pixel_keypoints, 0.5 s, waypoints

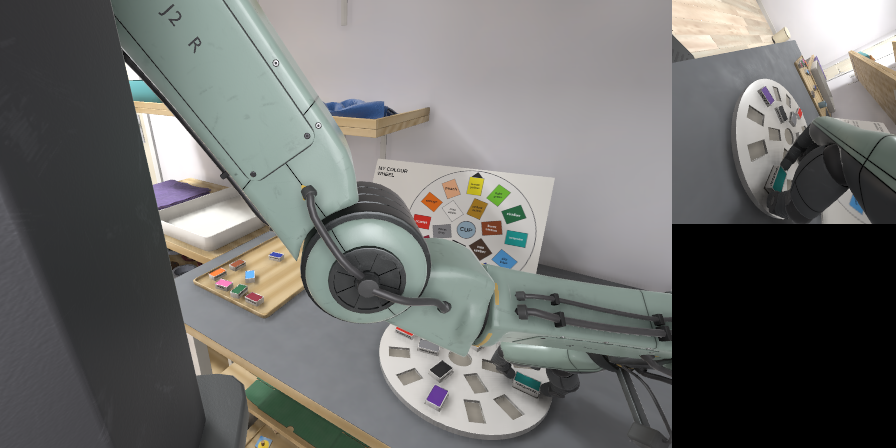R 307 248 553, 27 68 68, -79 -25 57, 22, tips 20 28 149, 20 83 150, 8 54 76, -13 52 68. Base. Camera 484, 0 -91 -40

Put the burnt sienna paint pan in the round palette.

R700669490708732488675710494t500495500i500504500m500499504r500498504 B500500500
